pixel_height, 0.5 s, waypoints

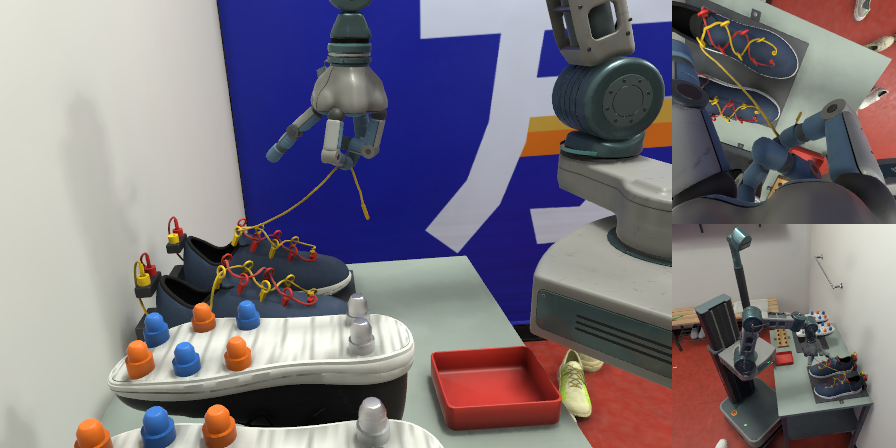R 4 200 754, -7 100 2, 92 8 -39, 83, tips 0 -126 136, 7 0 129, 0 -24 98, -7 0 130. Base. Camera 433, -2 34 94, 100 7 0

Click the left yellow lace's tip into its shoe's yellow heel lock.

R370216162501477501501t500501501i492500493m500500500r507500493 B500500500
